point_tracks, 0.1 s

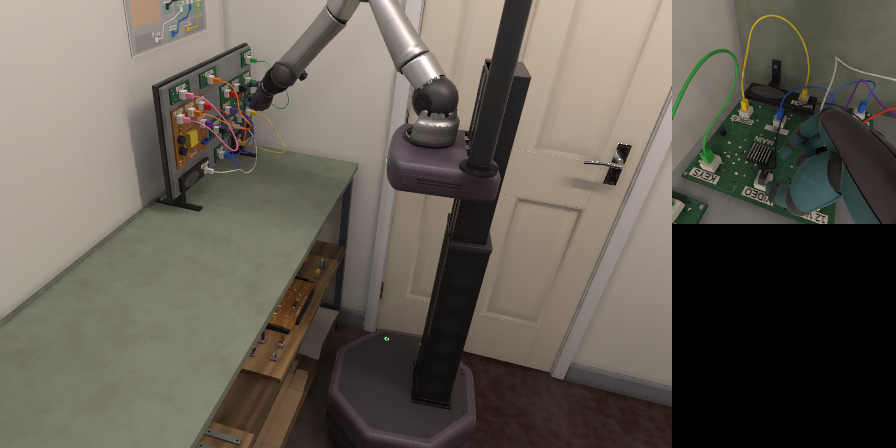R -284 -440 1660, -66 -43 61, -6 84 54, 17, tips 15 25 125, 15 69 125, 6 44 74, -10 41 66, -21 39 60. Base. Camera 1667, 7 -84 -53
0: (270.7, 101.3, 1.587)
1: (249.6, 85.6, 1.650)
2: (250.0, 96.5, 1.670)
3: (0.015, 0.025, 0.125)
4: (0.015, 0.069, 0.125)
5: (0.006, 0.044, 0.074)
6: (-0.010, 0.041, 0.066)
7: (-0.021, 0.039, 0.060)
base: (0.000, 0.000, 0.000)

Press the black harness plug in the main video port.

0: (270.7, 101.4, 1.587)
1: (249.6, 85.8, 1.651)
2: (250.0, 96.5, 1.670)
